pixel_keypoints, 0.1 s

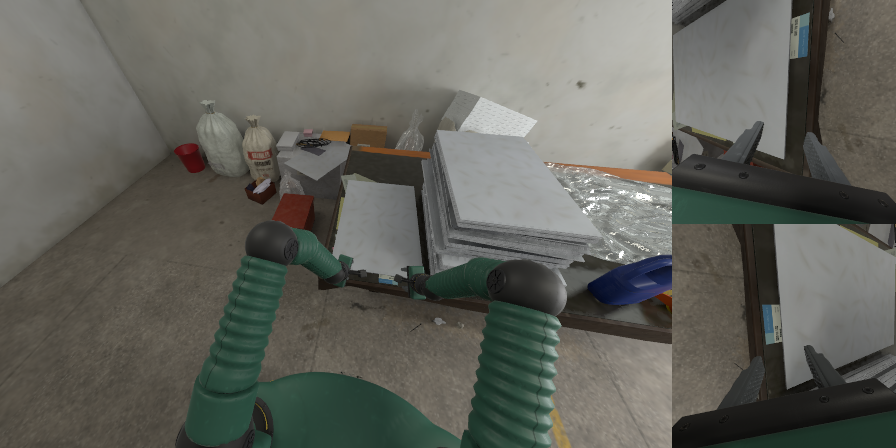R 281 221 908, -1 14 99, -2 -99 14, 60. L 50 191 937, 22 17 96, -31 95 -9, 60. Base. Camera 939, 0 -68 -74

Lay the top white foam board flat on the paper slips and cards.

done
